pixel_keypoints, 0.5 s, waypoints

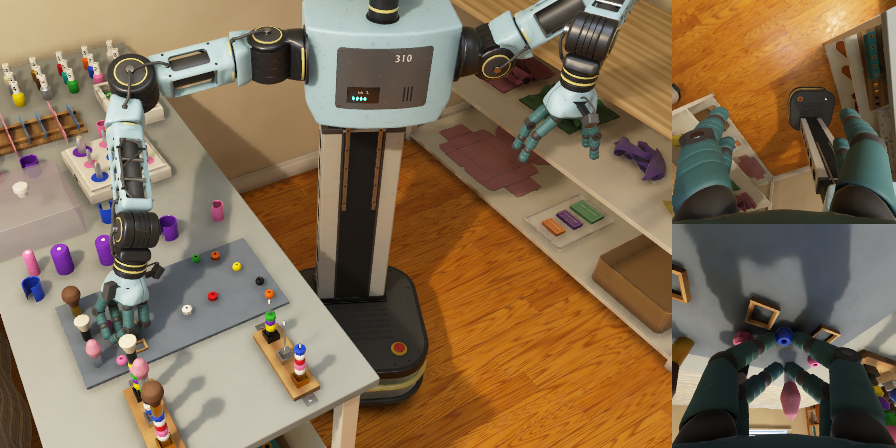R -418 209 1293, -26 90 35, 84 39 -37, 13, tips 18 -15 131, 19 15 131, -19 8 128, -19 -8 128. L 400 -138 1226, -4 73 68, -99 4 -10, 112, tips 19 66 131, 19 -66 131, -19 -66 131, -19 66 131. Base. Camera 1076, 4 -73 -68

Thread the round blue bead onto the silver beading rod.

R316563477305648472314652478t500503499i500495499m500504501r500496501 L735300500683387500752384500 B500500500
